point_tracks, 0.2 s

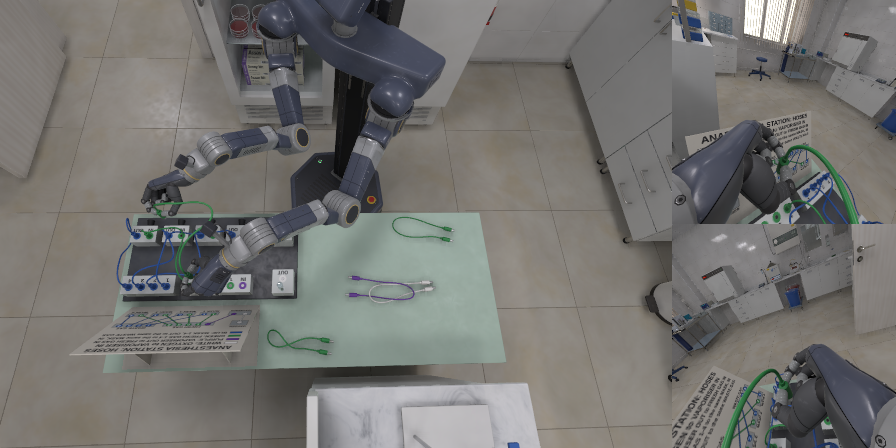R -469 -20 932, -23 95 21, -97 -25 5, 2, tips 18 34 107, 19 57 109, 6 45 62, -10 43 56, -22 42 51. L -375 130 880, -78 3 62, 26 -90 36, 3, tips 18 -33 107, 19 -58 108, 7 -45 63, -11 -43 55, -22 -42 50. Base. Camera 1963, 4 -36 -93
0: (164.2, 171.1, 0.907)
1: (162.4, 216.5, 0.932)
2: (154.5, 214.4, 0.933)
3: (0.018, 0.034, 0.107)
4: (0.019, 0.057, 0.109)
5: (0.006, 0.045, 0.062)
6: (-0.010, 0.043, 0.056)
7: (-0.022, 0.042, 0.051)
10: (212.4, 278.1, 0.805)
11: (187.4, 270.3, 0.884)
12: (183.6, 279.1, 0.876)
13: (0.018, -0.033, 0.107)
14: (0.019, -0.058, 0.108)
15: (0.007, -0.045, 0.063)
16: (-0.011, -0.043, 0.055)
17: (-0.022, -0.042, 0.050)
base: (0.000, 0.000, 0.000)

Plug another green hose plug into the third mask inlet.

0: (164.4, 170.6, 0.907)
1: (162.1, 215.8, 0.931)
2: (155.0, 214.0, 0.932)
3: (0.020, 0.050, 0.099)
4: (0.022, 0.038, 0.095)
10: (212.7, 277.5, 0.804)
11: (187.3, 270.4, 0.883)
12: (184.0, 278.0, 0.876)
13: (0.018, -0.039, 0.104)
14: (0.020, -0.049, 0.103)
17: (-0.021, -0.042, 0.050)
base: (0.002, -0.003, -0.049)
